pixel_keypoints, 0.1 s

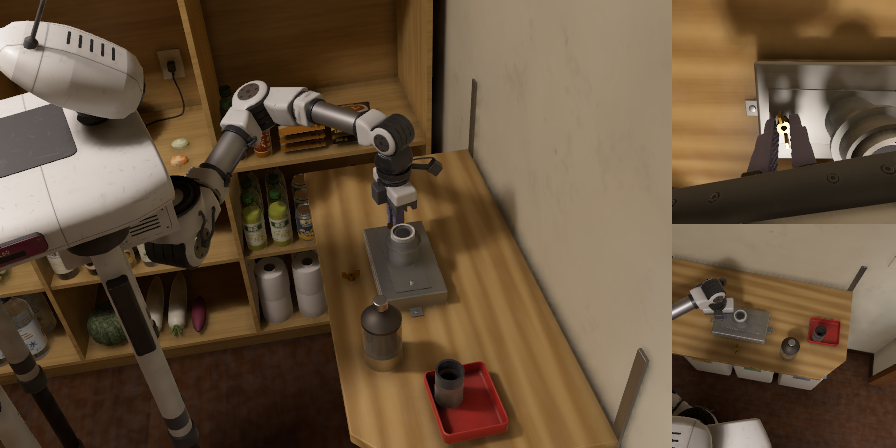R 126 0 1441, 8 76 65, 37 58 -73, 14. Base. Camera 1007, -8 -76 -65

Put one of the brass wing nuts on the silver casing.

R557435503556497500561506507
